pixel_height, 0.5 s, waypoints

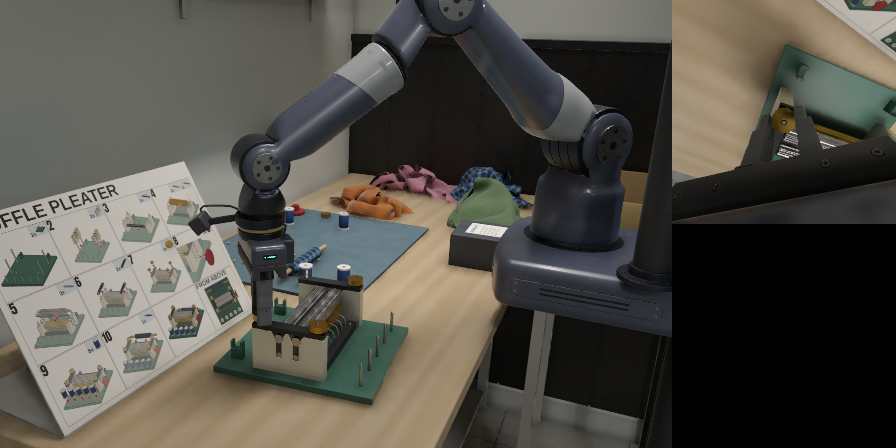R -100 406 834, 0 100 0, -33 0 95, 25. Base. Camera 510, 1 31 95, 100 -2 0

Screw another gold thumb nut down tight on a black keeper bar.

R261311104499635499492 B500500500
